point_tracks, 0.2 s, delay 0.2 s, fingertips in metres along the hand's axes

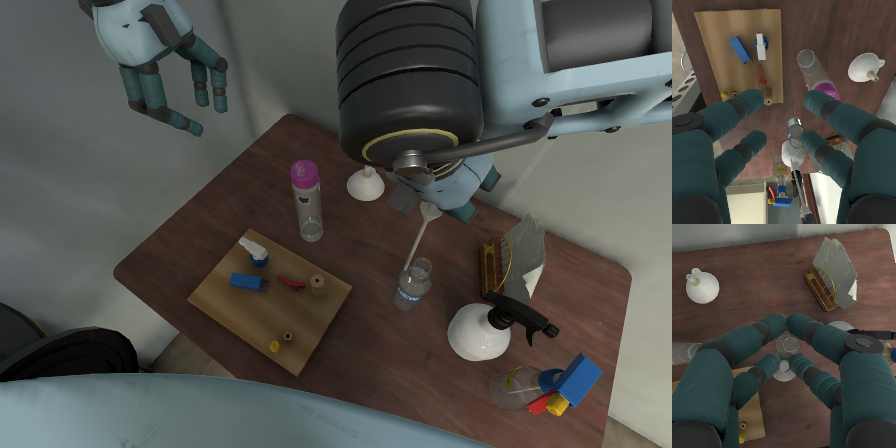R 121 -43 356, 40 11 91, 74 54 -39, 0, tips 18 -4 131, 19 9 130, -19 11 131, -19 -11 131. L -176 -143 405, 18 54 83, 54 -75 37, 28, tips 18 22 131, 19 -22 131, -19 -22 131, -19 22 131. Base. Head 14 58. Camera 625, 0 -53 -85
0: (429.9, 149.2, 0.247)
1: (436.0, 179.6, 0.360)
2: (451.7, 188.4, 0.352)
3 thumb: (0.018, -0.004, 0.131)
4 index: (0.019, 0.009, 0.130)
5 middle: (-0.019, 0.011, 0.131)
6 ring: (-0.019, -0.011, 0.131)
10: (128.7, 6.1, 0.306)
11: (209.2, 98.4, 0.414)
12: (182.6, 121.8, 0.396)
13 thumb: (0.018, 0.022, 0.131)
14 index: (0.019, -0.022, 0.131)
15 middle: (-0.019, -0.022, 0.131)
16 ring: (-0.019, 0.022, 0.131)
base: (0.000, 0.000, 0.000)
head: (0.245, 1.011)

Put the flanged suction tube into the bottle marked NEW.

0: (443.0, 163.1, 0.261)
1: (459.1, 183.0, 0.368)
2: (473.0, 194.4, 0.359)
3 thumb: (0.018, -0.002, 0.130)
4 index: (0.019, 0.005, 0.130)
5 middle: (-0.019, 0.005, 0.129)
6 ring: (-0.019, -0.004, 0.129)
10: (129.0, 6.1, 0.306)
11: (209.3, 98.4, 0.414)
12: (182.8, 121.8, 0.396)
16 ring: (-0.019, 0.022, 0.130)
